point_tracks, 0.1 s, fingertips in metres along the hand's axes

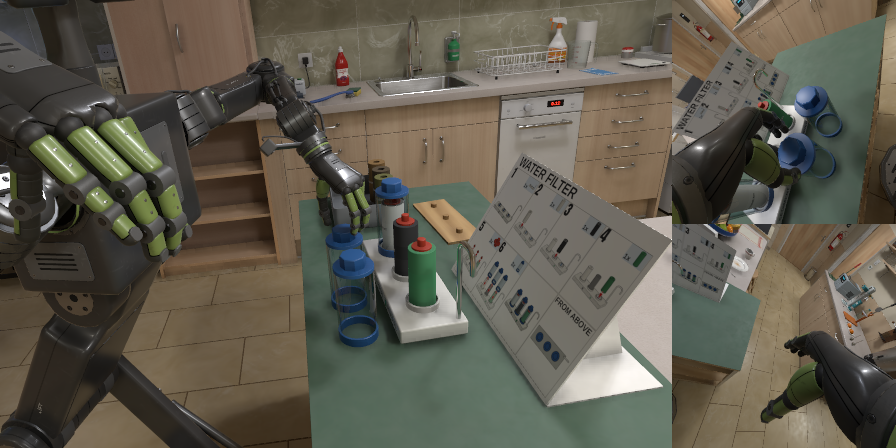R -167 3 342, 8 90 42, 98 0 -21, 96, tips 15 -12 123, 21 106 124, 4 106 125, -13 107 122, -28 104 102. L 11 -1 967, 9 91 41, -77 -20 61, 58, tips 15 -10 125, 24 -83 125, 6 -84 125, -10 -41 66, -22 -39 59. Base. Camera 595, -9 -90 -42
0: (38.3, 46.7, 0.292)
1: (26.7, 226.7, 0.354)
2: (172.0, 227.7, 0.330)
3 thumb: (0.015, -0.012, 0.123)
4 index: (0.021, 0.106, 0.124)
5 middle: (0.004, 0.106, 0.125)
6 ring: (-0.013, 0.107, 0.122)
7 little: (-0.028, 0.104, 0.102)
10: (335.0, 164.4, 0.918)
11: (325.6, 218.5, 0.991)
12: (356.4, 226.3, 0.943)
13 thumb: (0.015, -0.010, 0.125)
14 index: (0.024, -0.083, 0.125)
15 middle: (0.006, -0.084, 0.125)
16 ring: (-0.010, -0.041, 0.066)
17 little: (-0.022, -0.039, 0.059)
base: (0.000, 0.000, 0.000)

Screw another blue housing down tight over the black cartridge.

0: (38.5, 46.6, 0.292)
1: (26.8, 226.6, 0.354)
2: (172.1, 227.6, 0.331)
10: (335.6, 170.9, 0.923)
11: (326.3, 224.2, 0.996)
12: (356.9, 232.2, 0.948)
13 thumb: (0.016, -0.010, 0.125)
14 index: (0.024, -0.084, 0.125)
15 middle: (0.007, -0.084, 0.125)
16 ring: (-0.010, -0.040, 0.065)
17 little: (-0.021, -0.039, 0.060)
